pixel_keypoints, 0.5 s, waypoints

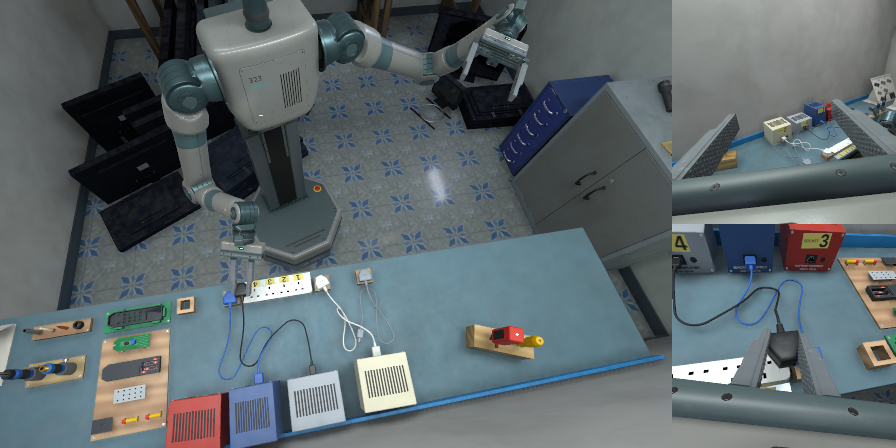R -308 216 1035, -11 97 23, -99 -12 2, 36. L 405 -370 844, -40 86 -33, -91 -41 4, 128. Base. Camera 1150, 3 -42 -91

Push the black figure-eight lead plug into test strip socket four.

R418548534419599534413598533 L661245499 B500500500
